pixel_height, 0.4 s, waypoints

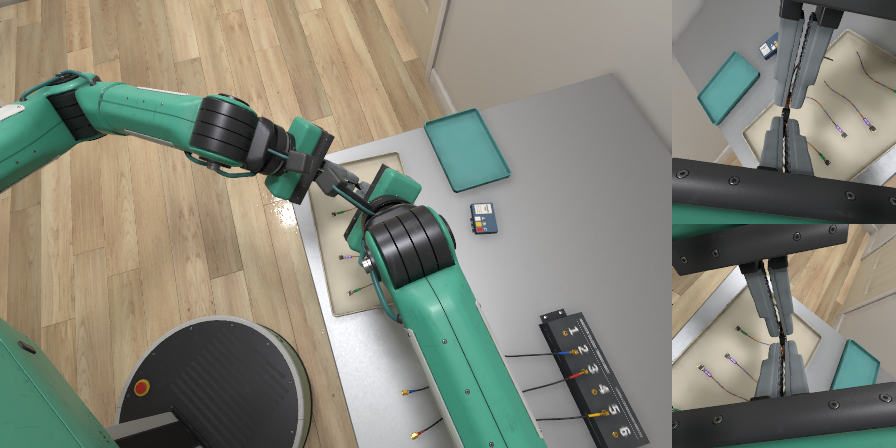R 12 522 248, -19 73 66, 49 -51 71, 4. L -15 534 274, 72 69 0, -49 52 -70, 4. Camera 685, -6 93 35, 100 6 0

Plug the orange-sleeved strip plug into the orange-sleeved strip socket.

R362190163501499501496 L349182153499501499496
